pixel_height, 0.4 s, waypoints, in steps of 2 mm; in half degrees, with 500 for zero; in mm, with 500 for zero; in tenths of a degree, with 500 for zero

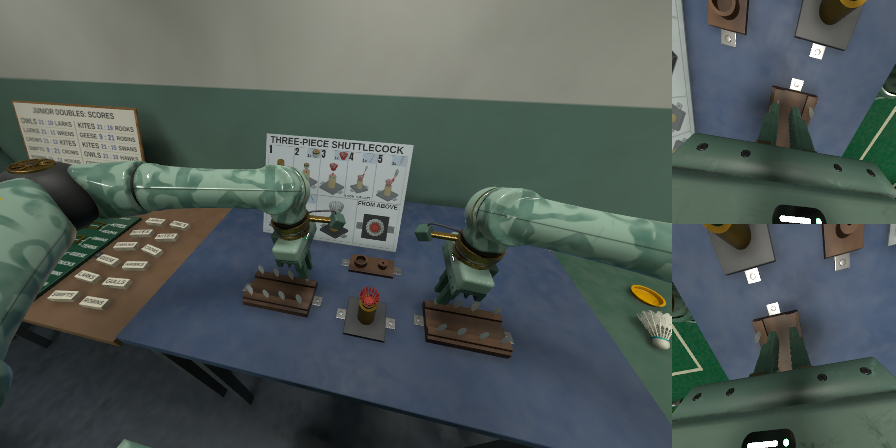R 217 408 249, -9 100 1, 21 1 98, 16. L -68 409 310, 10 100 -1, -20 1 -98, 16. Base. Camera 1352, 0 66 75, 100 0 0

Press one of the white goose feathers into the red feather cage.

R442292471501499500500 L305268472 B500500500
